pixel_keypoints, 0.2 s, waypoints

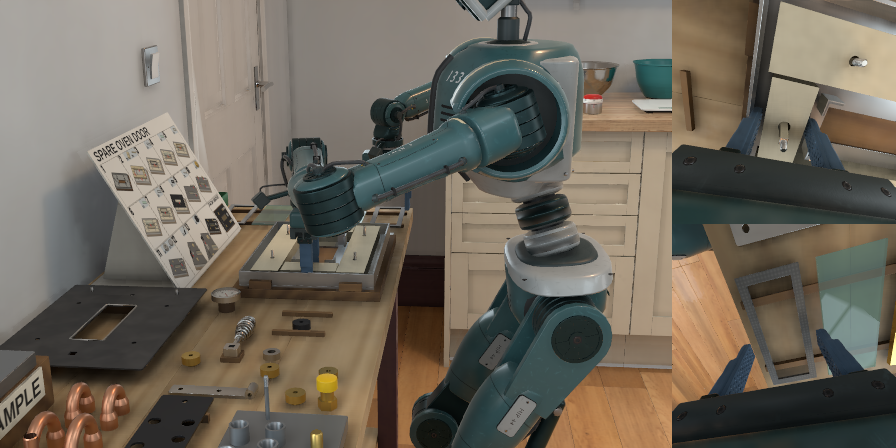R 117 -45 2000, 1 96 28, -99 -3 15, 78. L -46 81 1582, 2 96 28, 15 -28 95, 53. Base. Camera 558, -2 -96 -28

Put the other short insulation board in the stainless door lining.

R550401501572479501529477501 L471470500477555502469576498 B500500500
